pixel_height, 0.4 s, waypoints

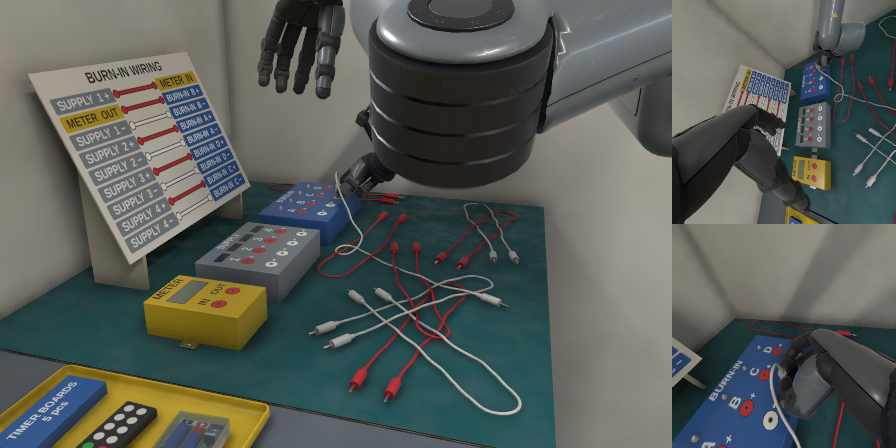R 2 364 1161, -73 69 4, 18 13 97, 0, tips 16 35 107, 25 57 109, 6 46 63, -14 43 56. L -37 92 725, -16 98 -14, 38 -7 -92, 96, tips 17 13 122, 29 -106 123, 6 -107 125, -18 -107 121. Base. Camera 424, 0 35 94, 100 0 0

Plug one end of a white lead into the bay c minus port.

R337188068500500500506t500496500i500504500m500499499r500500500 L305083332 B500500500
